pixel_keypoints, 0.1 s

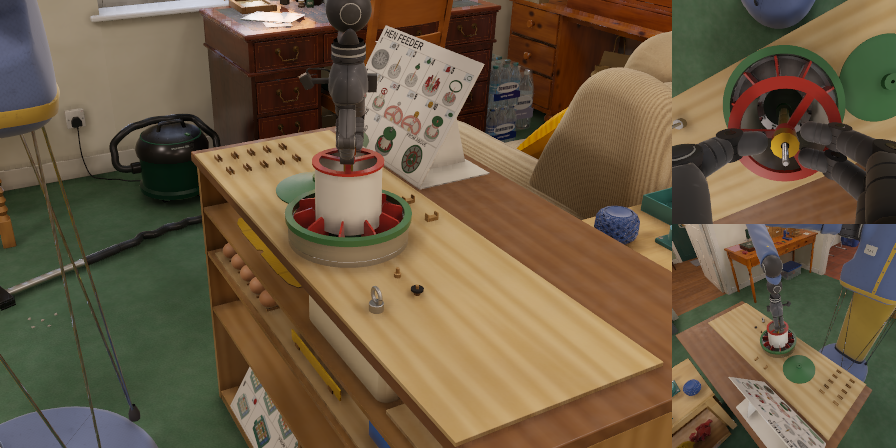R 23 -127 1400, 1 89 46, 6 -46 88, 32, tips 0 -28 159, 15 26 160, -15 27 160. Base. Camera 706, -1 -89 -46

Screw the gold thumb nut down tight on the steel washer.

R512301500516402503507389498t500501500i500501500m500499500 B500500500
